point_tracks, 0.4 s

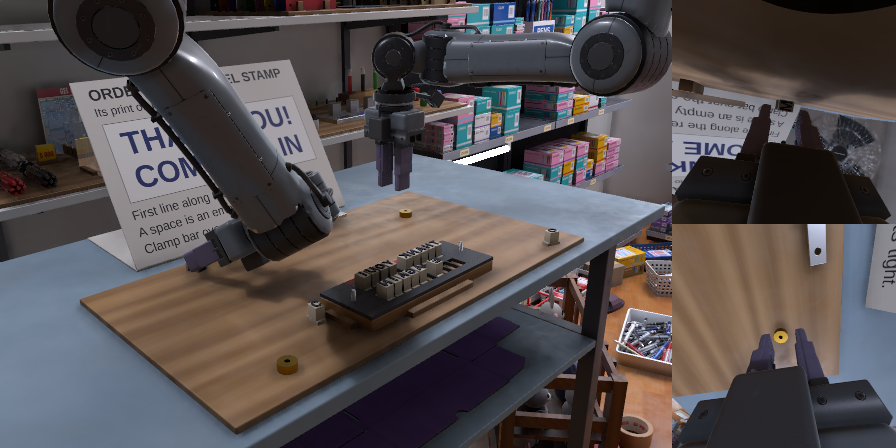R 99 -75 1068, 2 94 35, -68 -24 70, 28. L -188 45 888, -72 33 62, -54 31 -79, 32. Base. Camera 1177, -3 -94 -34
0: (393.3, 109.6, 1.026)
1: (403.3, 182.2, 1.051)
2: (382.6, 176.9, 1.085)
10: (257.6, 227.3, 0.814)
11: (190.6, 260.7, 0.867)
12: (216.3, 248.1, 0.909)
base: (0.000, 0.000, 0.000)

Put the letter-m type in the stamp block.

0: (393.3, 109.7, 1.026)
1: (403.3, 182.3, 1.051)
2: (382.6, 176.9, 1.084)
10: (251.0, 230.6, 0.822)
11: (185.3, 263.6, 0.876)
12: (211.0, 251.0, 0.917)
